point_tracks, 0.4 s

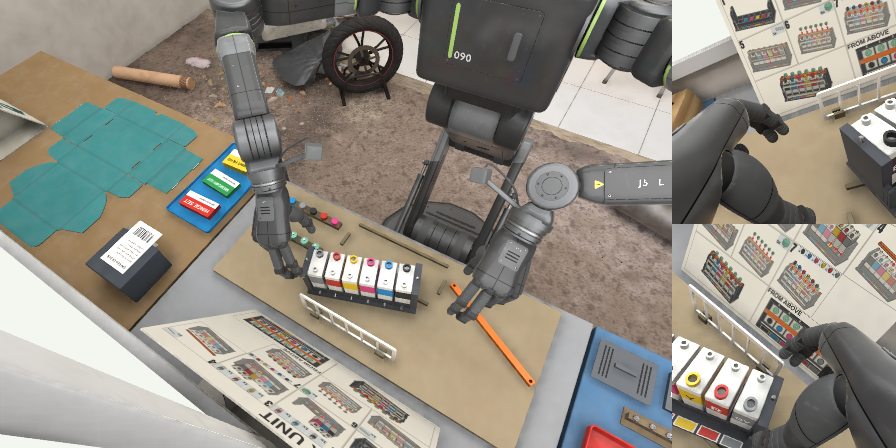R -61 49 729, 41 52 75, -24 85 -46, 78, tips 15 0 124, 24 93 126, 7 93 126, -10 41 65, -21 39 60. L 223 116 677, -23 54 81, 42 -70 58, 78, tips 15 0 125, 23 -93 125, 7 -93 125, -10 -40 65, -21 -38 58. Base. Camera 772, -8 -56 -83
0: (268.4, 214.7, 0.639)
1: (309.6, 226.5, 0.752)
2: (295.2, 272.6, 0.706)
3: (0.015, 0.000, 0.124)
4: (0.024, 0.093, 0.126)
5: (0.007, 0.093, 0.126)
6: (-0.010, 0.041, 0.065)
7: (-0.021, 0.039, 0.060)
10: (502.3, 256.9, 0.580)
11: (468.6, 267.7, 0.705)
12: (456.0, 312.5, 0.648)
13: (0.015, 0.000, 0.125)
14: (0.023, -0.093, 0.125)
15: (0.007, -0.093, 0.125)
16: (-0.010, -0.040, 0.065)
17: (-0.021, -0.038, 0.058)
base: (0.000, 0.000, 0.000)

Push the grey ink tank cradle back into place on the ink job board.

0: (270.4, 221.9, 0.655)
1: (310.3, 232.6, 0.768)
2: (296.5, 278.0, 0.722)
3: (0.015, 0.001, 0.124)
6: (-0.010, 0.041, 0.066)
10: (448.6, 246.9, 0.587)
11: (422.5, 248.4, 0.715)
12: (415.1, 298.2, 0.669)
17: (-0.021, -0.039, 0.059)
